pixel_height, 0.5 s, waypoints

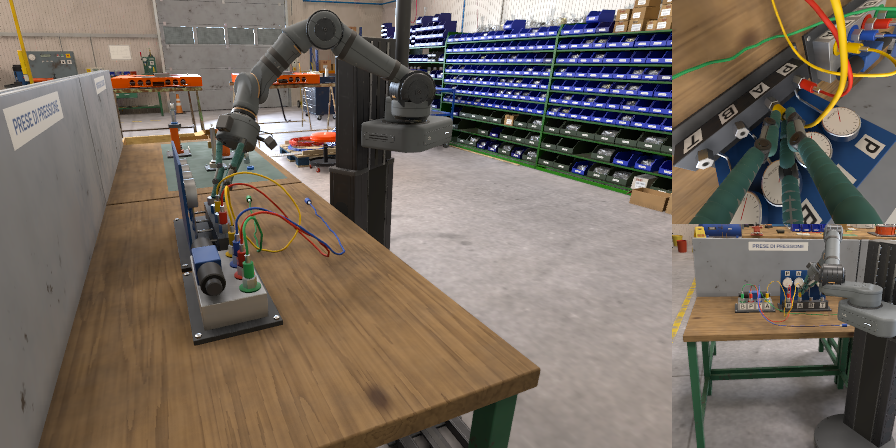R -286 308 988, -22 80 -55, 64 -31 -70, 11. Base. Camera 432, 0 36 93, 100 1 0

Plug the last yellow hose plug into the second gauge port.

R221203100501500499495 B501500500
